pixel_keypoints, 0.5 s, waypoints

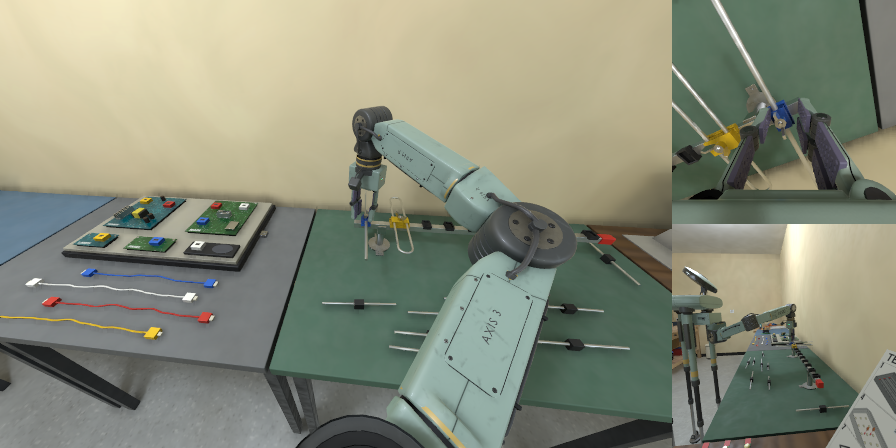R 82 -32 656, 0 79 61, -85 -32 42, 34. Base. Camera 500, 0 -79 -61

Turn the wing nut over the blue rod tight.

R534424511537483512523477506 B500500500
